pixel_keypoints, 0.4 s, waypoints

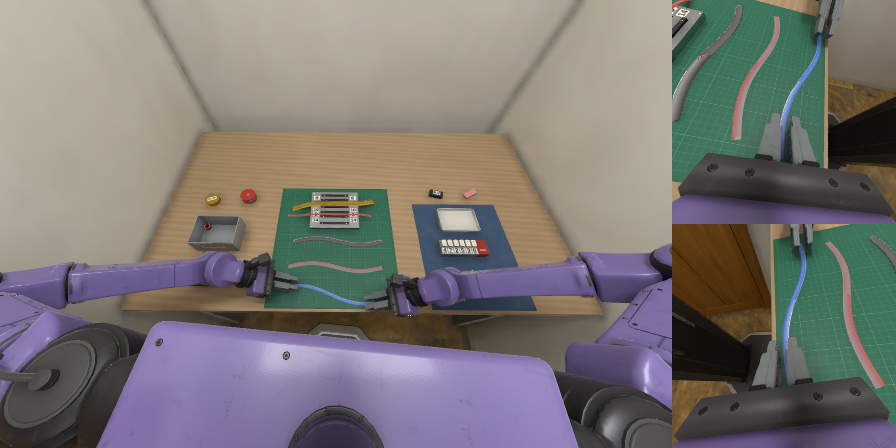R 97 221 630, -74 37 56, -6 -86 50, 14. L -130 174 656, 74 33 59, 2 86 -50, 14. Base. Head 5 60. Camera 680, 0 -50 -86

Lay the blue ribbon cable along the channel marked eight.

R572604509533626508532607508 L417577509456597508457580508 B500500500 E500500
